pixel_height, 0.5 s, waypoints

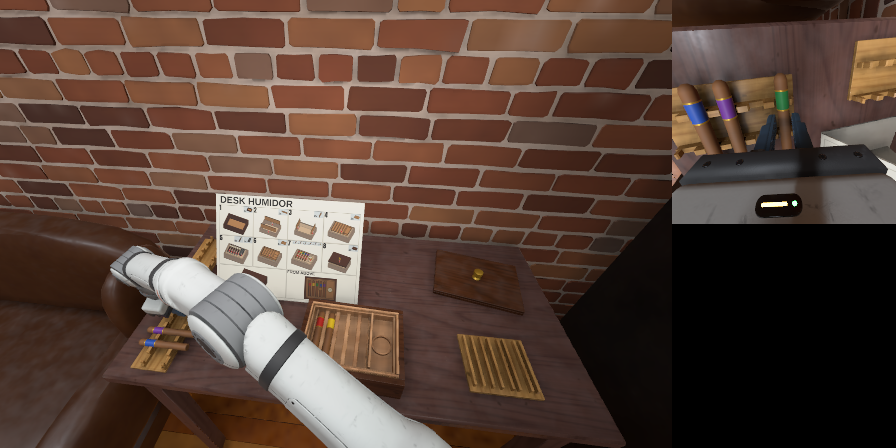R -419 672 456, 3 98 21, 12 -21 97, 22. Base. Camera 707, 0 64 77, 100 0 0

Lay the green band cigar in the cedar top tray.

R183306034500500500488 B500500500
